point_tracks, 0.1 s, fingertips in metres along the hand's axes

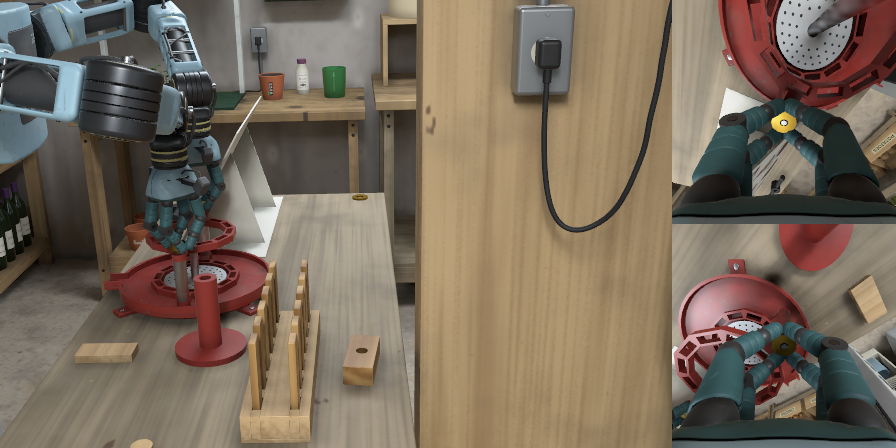R -268 29 1320, 3 94 33, -66 27 -70, 0, tips 19 -9 131, 19 6 132, -19 9 131, -19 -7 132. L -263 -42 1523, 3 94 33, -92 15 -37, 0, tips 19 7 130, 19 -5 130, -19 -8 130, -19 7 130. Base. Camera 596, -3 -94 -33
0: (170.2, 172.0, 1.280)
1: (181.7, 238.7, 1.327)
2: (172.2, 242.0, 1.313)
3 thumb: (0.019, -0.009, 0.131)
4 index: (0.019, 0.006, 0.132)
5 middle: (-0.019, 0.009, 0.131)
6 ring: (-0.019, -0.007, 0.132)
10: (195.3, 141.3, 1.484)
11: (195.4, 202.1, 1.520)
12: (205.5, 200.7, 1.527)
13 thumb: (0.019, 0.007, 0.130)
14 index: (0.019, -0.005, 0.130)
15 middle: (-0.019, -0.008, 0.130)
16 ring: (-0.019, 0.007, 0.130)
base: (0.000, 0.000, 0.000)

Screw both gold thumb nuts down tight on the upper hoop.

0: (170.0, 172.1, 1.280)
1: (181.6, 238.8, 1.327)
2: (172.1, 242.1, 1.313)
3 thumb: (0.019, 0.002, 0.126)
4 index: (0.019, -0.011, 0.122)
5 middle: (-0.019, -0.007, 0.123)
6 ring: (-0.019, 0.008, 0.123)
10: (195.1, 141.0, 1.483)
11: (195.3, 201.9, 1.519)
12: (205.3, 200.4, 1.526)
13 thumb: (0.019, -0.006, 0.124)
14 index: (0.019, 0.014, 0.119)
15 middle: (-0.019, 0.011, 0.120)
16 ring: (-0.019, -0.010, 0.121)
